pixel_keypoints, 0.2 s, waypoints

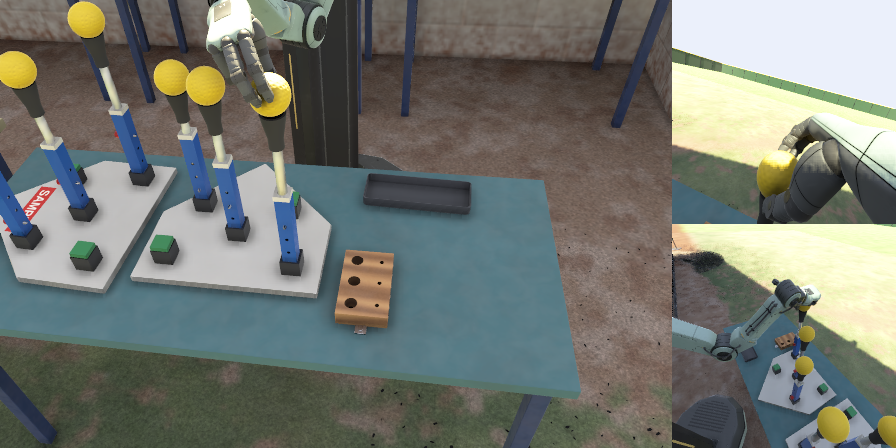R -118 -229 957, 40 86 33, -14 42 -90, 67, tips 19 12 149, 31 98 150, 8 99 150, -14 52 68. Base. Camera 991, -3 -71 -71

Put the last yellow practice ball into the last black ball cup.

R399198503436294496425307510t501511499i500494500m500496500r500500500 B500500500
